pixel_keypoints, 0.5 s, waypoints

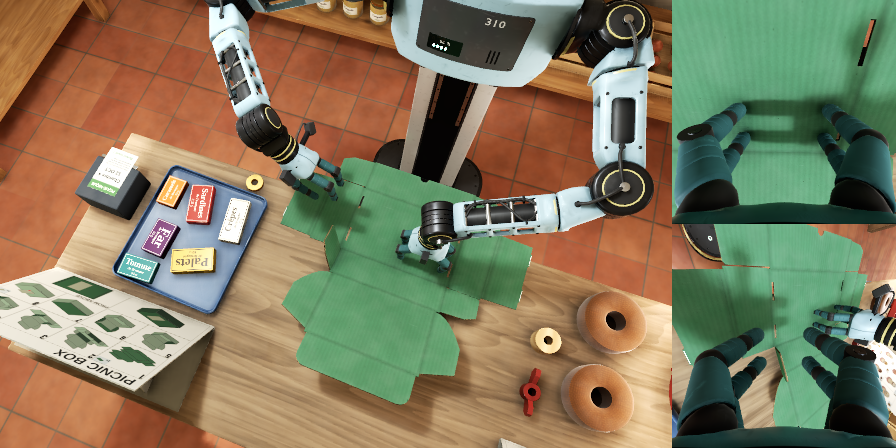R -22 -79 1061, 56 48 67, 74 8 -67, 40, tips 18 -28 131, 19 28 131, -19 29 131, -19 -29 131. L 203 73 1121, 3 34 94, 94 32 -15, 79, tips 18 48 131, 19 -48 131, -19 -48 131, -19 48 131. Base. Camera 1960, -3 -34 -94

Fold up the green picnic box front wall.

R456399500479445502500446498t500499500i500500500m500501500 L593521502605555502566536501t500499500i500501499m500501500r500500500 B500500500
